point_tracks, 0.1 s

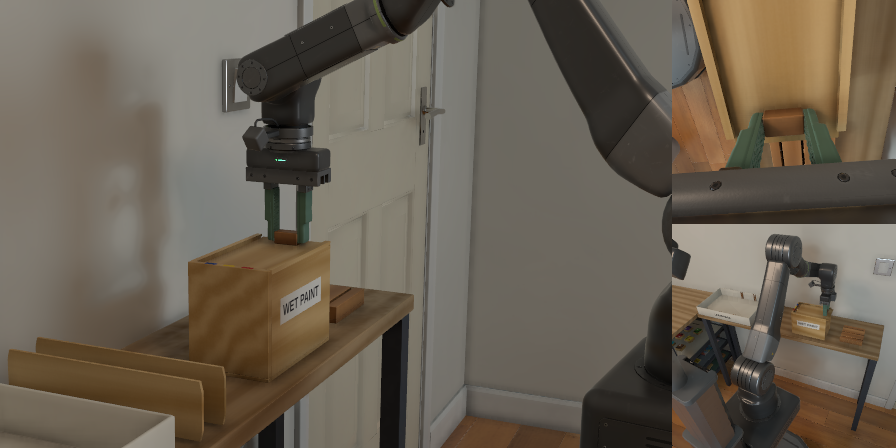R -67 12 1460, -1 98 21, -92 -9 38, 35. Camera 460, 2 -98 -20
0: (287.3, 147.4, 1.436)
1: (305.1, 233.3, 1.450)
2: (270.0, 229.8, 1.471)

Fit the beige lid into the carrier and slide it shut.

0: (284.5, 147.9, 1.427)
1: (291.2, 233.3, 1.448)
2: (278.0, 232.0, 1.456)
